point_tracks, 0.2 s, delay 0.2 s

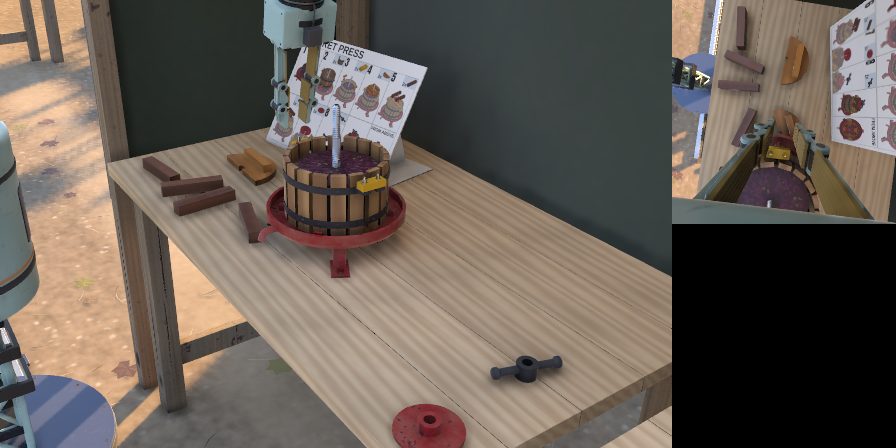R -88 -234 1608, -9 81 58, 84 -26 48, 39. Camera 1531, 0 -88 -47
0: (296.3, 57.6, 1.538)
1: (280.6, 113.8, 1.593)
2: (305.1, 108.5, 1.622)

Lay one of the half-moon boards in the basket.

0: (279.1, 66.1, 1.626)
1: (264.6, 118.8, 1.684)
2: (288.4, 113.9, 1.711)
